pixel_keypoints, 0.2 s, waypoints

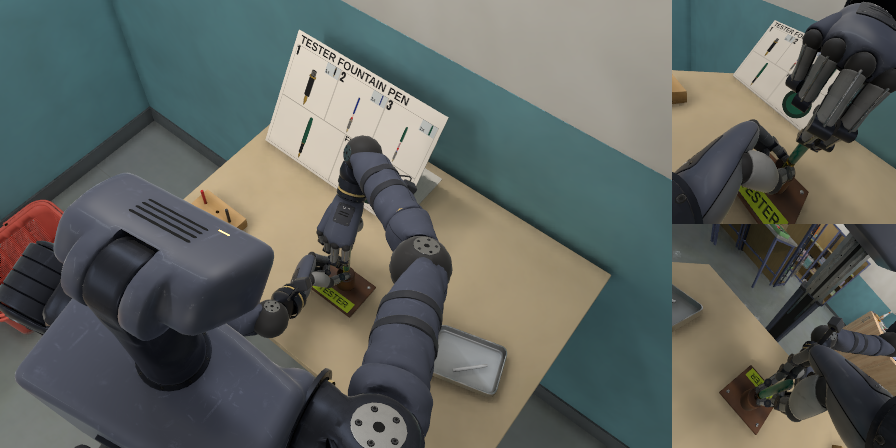R 20 60 1299, -1 53 85, -40 77 -49, 18, tips 15 30 124, 24 64 126, 6 63 125, -10 40 66, -21 39 60. L 16 101 1364, 84 7 54, 26 82 -51, 0, tips 15 -36 124, 16 -56 126, 6 -45 62, -11 -43 55, -22 -42 50. Base. Camera 1274, 0 -53 -85

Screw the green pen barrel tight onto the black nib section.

R510494500510532499510551501t500505500i500494500m500496500r500501499l501501500 L458565499507574499505562500t506466483i508535480m500500500r500500500l500500500 B500500500
